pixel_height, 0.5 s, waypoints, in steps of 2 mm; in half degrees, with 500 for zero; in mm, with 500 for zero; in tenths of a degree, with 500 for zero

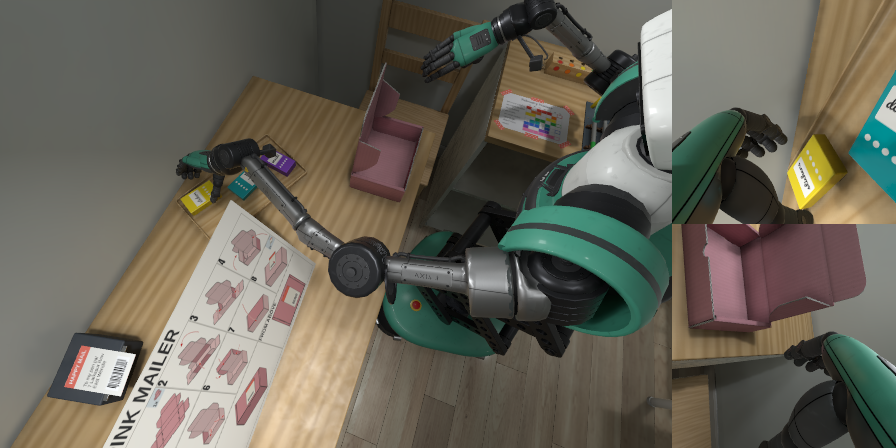R 305 601 679, -22 89 39, -90 -3 -43, 96, tips 15 -13 123, 21 105 124, 4 107 125, -13 107 121, -28 104 103. L -318 704 385, -41 84 -35, 65 -1 -76, 74, tips 15 -3 125, 21 -92 126, 4 -91 125, -13 -92 121, -28 -94 107. Base. Camera 1570, 2 93 37, 100 -2 0

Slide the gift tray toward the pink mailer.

R446070485t501500500i500499500m500500500r500500500l500501500 L198187432498500504502t500501500i500500500m500500500r500500500l500499500 B500500500
